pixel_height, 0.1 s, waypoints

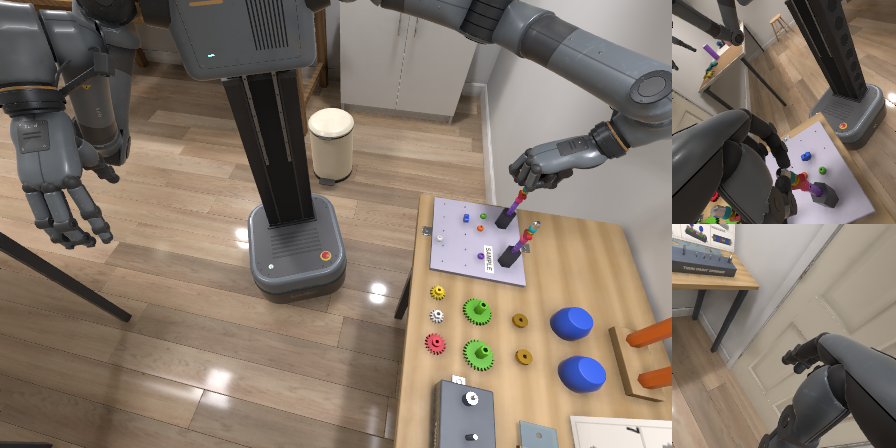R -356 361 299, 0 100 0, 21 0 -98, 96, tips 17 -13 122, 29 106 124, 6 107 125, -18 107 121. L 386 489 440, 1 100 0, 99 -1 -13, 1, tips 17 -33 108, 25 -56 109, 6 -44 67, -13 -42 60. Base. Camera 639, -2 81 58, 100 2 0

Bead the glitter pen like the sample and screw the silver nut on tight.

R103204278 L528185151500496500499t500500500i500500499m500500500r500500500
